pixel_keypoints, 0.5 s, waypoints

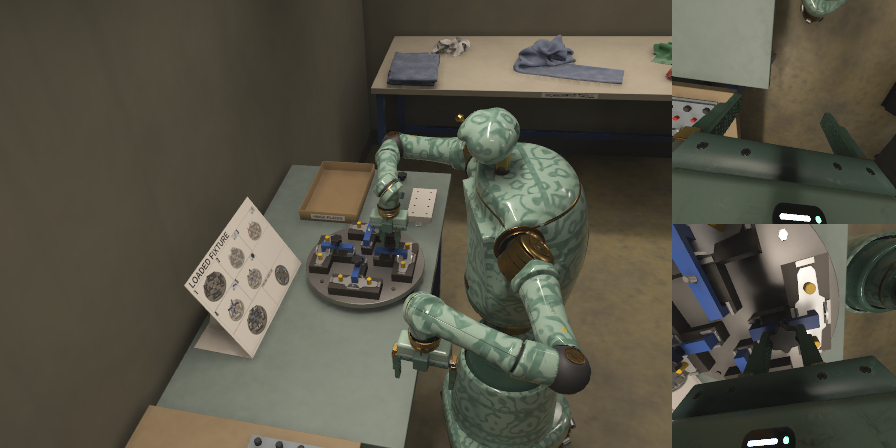R 172 61 1838, 9 79 61, 97 8 -25, 34. L 198 344 1305, 9 79 60, 94 13 -31, 110. Base. Camera 2126, -9 -79 -61

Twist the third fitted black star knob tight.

R552482500543526501564528499 L587674500 B500500500
